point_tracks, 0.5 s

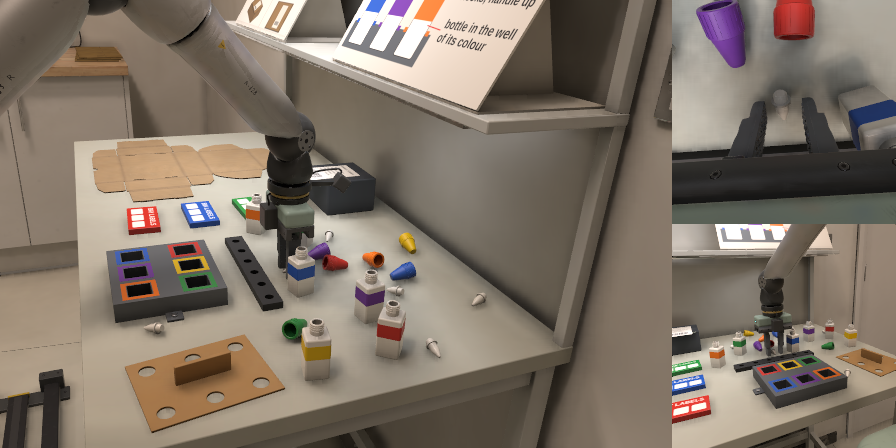R -80 71 983, -5 92 39, 39 38 -84, 32. Base. Camera 465, 5 -92 -39
0: (288.3, 198.2, 0.936)
1: (282.4, 258.7, 1.005)
2: (292.2, 272.1, 0.961)
base: (0.000, 0.000, 0.000)

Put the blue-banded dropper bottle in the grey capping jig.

0: (289.1, 180.0, 0.921)
1: (282.9, 242.7, 0.989)
2: (293.2, 255.6, 0.946)
